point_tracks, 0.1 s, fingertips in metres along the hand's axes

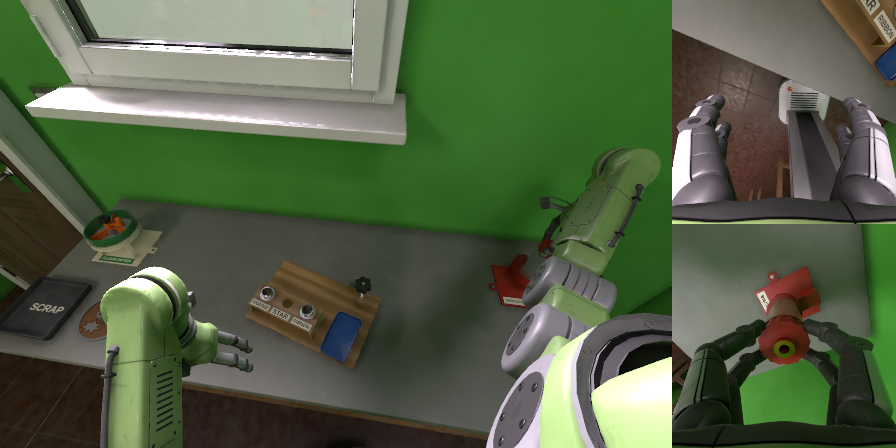R 561 64 751, 0 68 73, 51 -62 59, 39, tips 19 -27 146, 18 28 146, -18 27 146, -18 -27 146. L -247 275 564, 0 68 73, 98 -16 15, 126, tips 18 74 147, 18 -74 147, -18 -74 147, -18 74 147. Base. Camera 802, 0 -68 -73
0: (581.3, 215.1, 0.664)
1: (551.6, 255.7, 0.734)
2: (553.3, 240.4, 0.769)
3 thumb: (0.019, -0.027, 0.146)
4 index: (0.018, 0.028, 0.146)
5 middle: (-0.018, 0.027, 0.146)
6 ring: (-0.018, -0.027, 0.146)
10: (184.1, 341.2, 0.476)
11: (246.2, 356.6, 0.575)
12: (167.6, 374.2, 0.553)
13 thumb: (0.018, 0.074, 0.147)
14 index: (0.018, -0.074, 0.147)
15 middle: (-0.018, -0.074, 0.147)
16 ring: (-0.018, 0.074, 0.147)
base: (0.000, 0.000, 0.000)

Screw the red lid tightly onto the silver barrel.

0: (581.4, 214.7, 0.664)
1: (547.9, 251.1, 0.744)
2: (557.8, 244.1, 0.759)
3 thumb: (0.018, -0.012, 0.141)
4 index: (0.018, 0.006, 0.139)
5 middle: (-0.018, 0.005, 0.139)
6 ring: (-0.018, -0.005, 0.139)
10: (184.1, 341.0, 0.476)
11: (246.1, 356.5, 0.575)
12: (167.5, 374.1, 0.553)
